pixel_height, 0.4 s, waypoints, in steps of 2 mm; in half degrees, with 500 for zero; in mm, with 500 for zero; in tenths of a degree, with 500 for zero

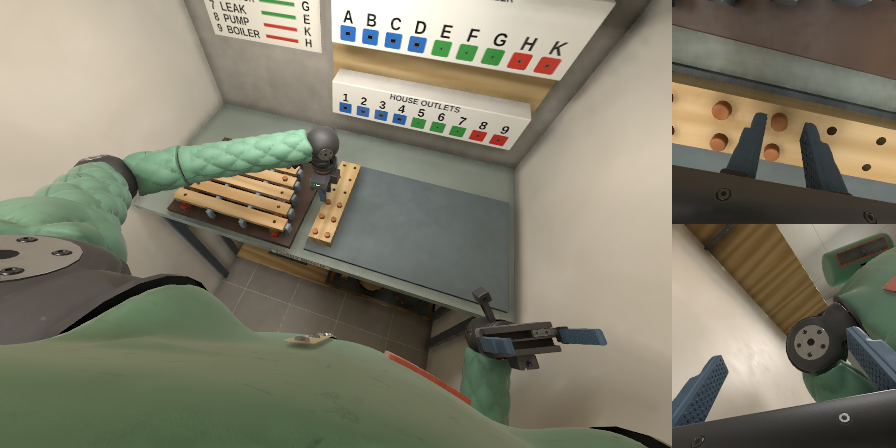R 302 411 57, -11 -98 -17, -99 12 -8, 110. L -34 691 539, 0 100 0, 32 0 95, 32. Base. Camera 1630, 0 85 52, 100 0 0

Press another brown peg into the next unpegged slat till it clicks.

R548341610500500500500 L327199457500500500500 B500500500
